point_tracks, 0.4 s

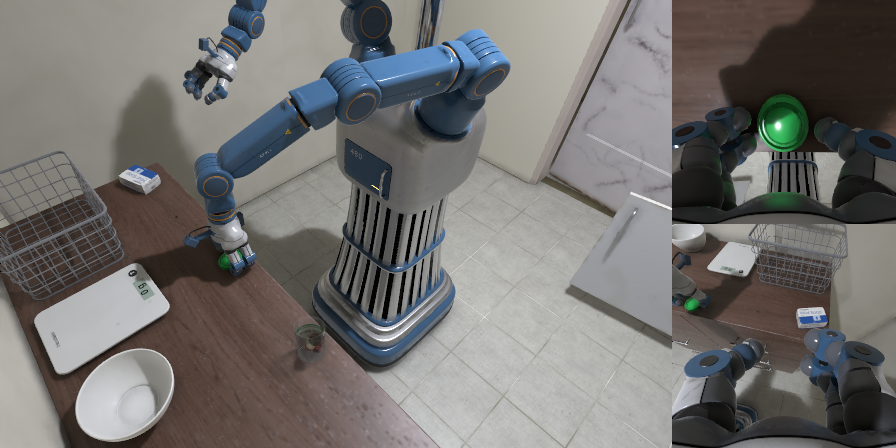R -341 -337 1050, -51 86 -5, -80 -45 41, 36, tips 0 -30 116, 15 28 117, -16 28 117. L -242 71 937, -2 75 66, -69 -49 53, 56, tips 0 40 110, 15 -39 112, -15 -39 112. Camera 736, 1 -70 -71
0: (226.1, 52.2, 1.056)
1: (209.2, 95.0, 1.039)
2: (194.7, 88.1, 1.061)
3: (0.000, -0.030, 0.116)
4: (0.015, 0.028, 0.117)
5: (-0.016, 0.028, 0.117)
10: (220.9, 213.9, 0.858)
11: (220.5, 245.4, 0.957)
12: (238.8, 262.9, 0.917)
13: (0.000, 0.040, 0.110)
14: (0.015, -0.039, 0.112)
15: (-0.015, -0.039, 0.112)

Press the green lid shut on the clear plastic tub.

0: (225.9, 52.3, 1.055)
1: (209.0, 95.2, 1.039)
2: (194.6, 88.4, 1.061)
3: (0.000, -0.031, 0.116)
10: (221.8, 216.1, 0.861)
11: (222.7, 248.5, 0.958)
12: (238.6, 263.5, 0.923)
13: (0.000, 0.034, 0.108)
14: (0.015, -0.034, 0.109)
15: (-0.015, -0.034, 0.109)
